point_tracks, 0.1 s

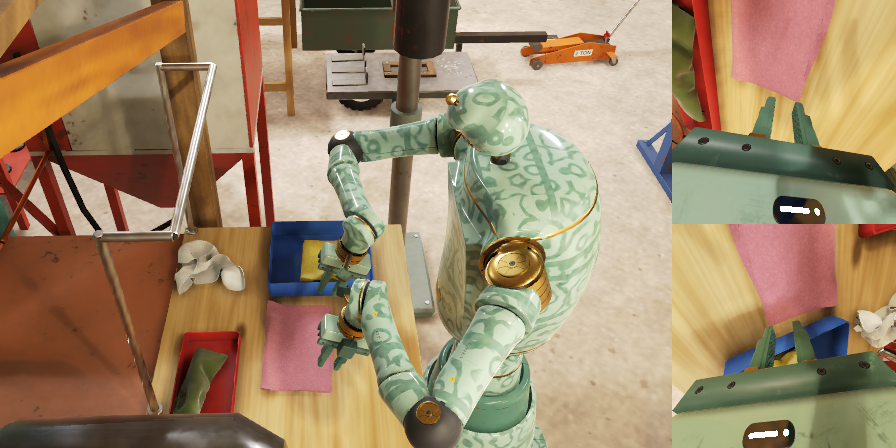R -17 152 1560, -37 69 62, -93 -27 -25, 25. L -13 291 1405, -37 70 62, 93 27 25, 25. Base. Camera 1235, 0 -75 -66
0: (347.2, 253.6, 1.486)
1: (336.6, 290.0, 1.566)
2: (318.7, 285.3, 1.554)
10: (350.4, 326.7, 1.331)
11: (338.6, 363.2, 1.410)
12: (318.7, 358.5, 1.399)
base: (0.000, 0.000, 0.000)

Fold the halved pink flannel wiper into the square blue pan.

0: (347.5, 253.8, 1.485)
1: (336.7, 290.2, 1.565)
2: (318.9, 285.5, 1.554)
10: (350.4, 326.6, 1.330)
11: (338.6, 363.1, 1.410)
12: (318.8, 358.5, 1.399)
